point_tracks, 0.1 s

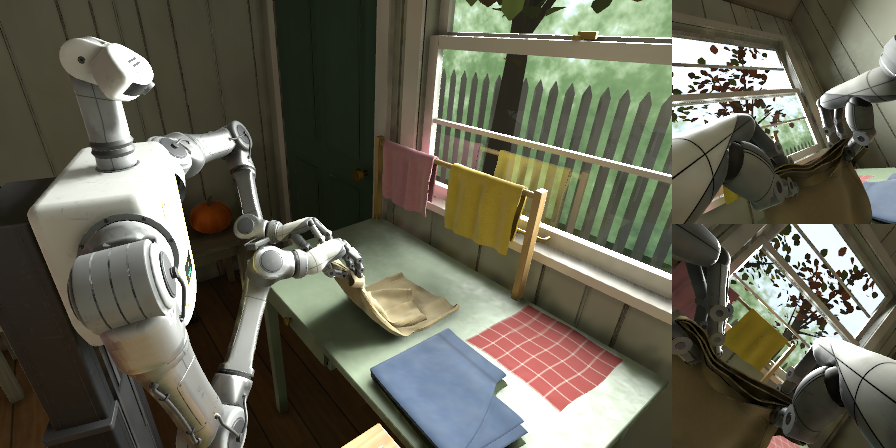R 44 115 1006, 64 55 54, 64 -77 2, 1, tips 16 32 134, 24 48 134, 6 51 135, -11 52 131. L -22 74 1094, 76 65 1, -63 73 28, 1, tips 16 -37 135, 26 -54 136, 8 -55 137, -11 -51 132. Base. Camera 1598, -2 -89 -46
0: (320.5, 244.2, 0.941)
1: (349.9, 272.4, 1.006)
2: (355.3, 266.0, 1.006)
3: (0.016, 0.032, 0.134)
4: (0.024, 0.048, 0.134)
5: (0.006, 0.051, 0.135)
6: (-0.011, 0.052, 0.131)
10: (293.2, 221.4, 1.093)
11: (324.6, 253.0, 1.097)
12: (329.4, 247.5, 1.091)
13: (0.016, -0.037, 0.135)
14: (0.026, -0.054, 0.136)
15: (0.008, -0.055, 0.137)
16: (-0.011, -0.051, 0.132)
base: (0.000, 0.000, 0.000)

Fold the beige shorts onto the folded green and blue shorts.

0: (327.0, 231.8, 0.937)
1: (355.4, 262.2, 1.000)
2: (360.6, 256.1, 1.001)
3: (0.021, 0.071, 0.116)
4: (0.018, 0.029, 0.123)
5: (0.005, 0.039, 0.128)
6: (-0.011, 0.051, 0.131)
10: (297.5, 211.3, 1.092)
11: (328.6, 243.2, 1.094)
12: (333.3, 237.9, 1.089)
13: (0.022, -0.082, 0.112)
14: (0.018, -0.030, 0.123)
15: (0.005, -0.039, 0.128)
16: (-0.011, -0.052, 0.132)
